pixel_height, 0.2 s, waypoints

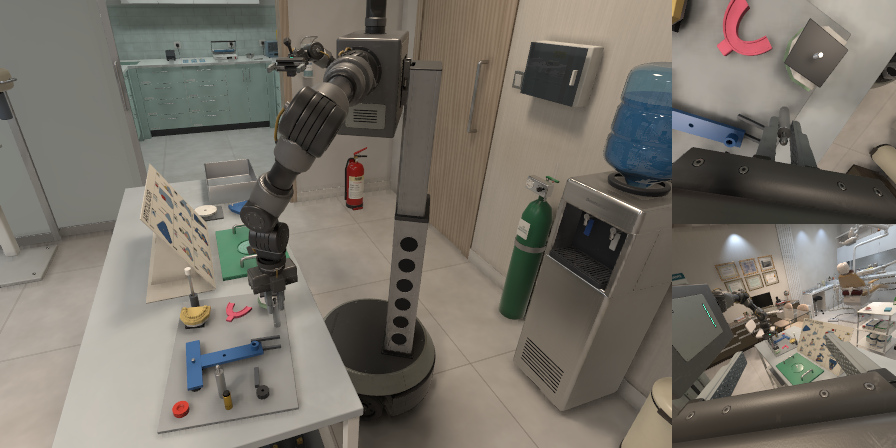R -203 234 1671, -20 7 -98, -98 2 20, 110. L -152 677 793, 0 100 0, 88 0 47, 17. Base. Camera 749, 0 48 88, 100 0 0

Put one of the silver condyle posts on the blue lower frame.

R283069514 L274305073500500500483 B500500500
